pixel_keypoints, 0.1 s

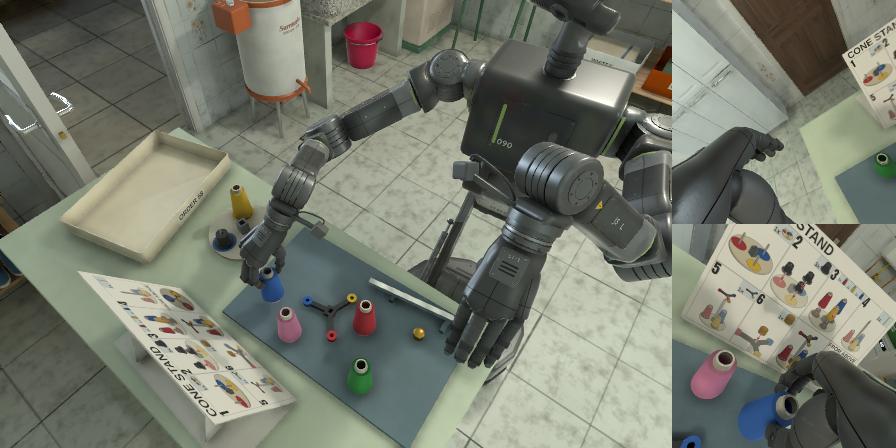R -148 112 959, 2 63 78, -76 52 -40, 32, tips 15 23 124, 24 70 125, 6 70 125, -10 41 63, -21 40 56. L 190 129 612, 2 62 78, 56 -66 51, 96, tips 15 12 123, 21 -106 124, 4 -106 125, -13 -107 122, -28 -104 102. Camera 941, -1 -62 -78

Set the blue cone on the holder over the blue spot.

R409494505425538501411552507t501519495i499489497m500491497r500500498l500500499 L656566500
